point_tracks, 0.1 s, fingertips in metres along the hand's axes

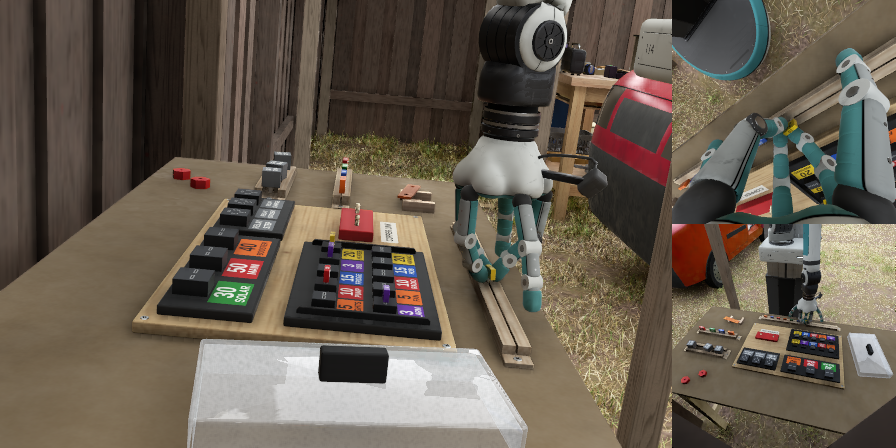R 171 50 878, -8 96 26, -100 -9 1, 0, tips 0 -6 145, 89 -29 145, 4 9 146, -7 2 145, -89 -29 145. Base. Camera 1153, 8 -96 -26
0: (503.9, 162.3, 0.847)
1: (497.9, 269.1, 0.878)
2: (479.9, 267.5, 0.878)
3 thumb: (0.000, -0.006, 0.145)
4 index: (0.089, -0.029, 0.145)
5 middle: (0.004, 0.009, 0.146)
6 ring: (-0.007, 0.002, 0.145)
7 little: (-0.089, -0.029, 0.145)
base: (0.000, 0.000, 0.000)

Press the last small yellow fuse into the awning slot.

0: (503.9, 159.7, 0.846)
1: (498.0, 266.6, 0.877)
2: (480.0, 265.0, 0.877)
3 thumb: (0.000, 0.006, 0.137)
5 middle: (-0.003, -0.005, 0.137)
6 ring: (0.000, -0.002, 0.140)
